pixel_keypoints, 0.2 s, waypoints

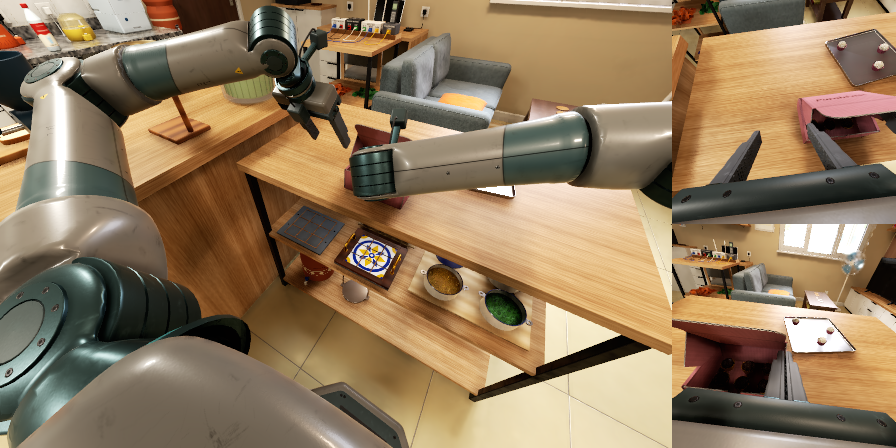R 183 -140 576, 48 -25 84, 84 42 -35, 1. L -15 -220 611, 31 23 92, 85 37 -38, 83. Base. Camera 441, 0 -68 -74

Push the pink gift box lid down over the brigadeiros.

R562417505568410508580417504 L466310550508364514476353543 B500500500
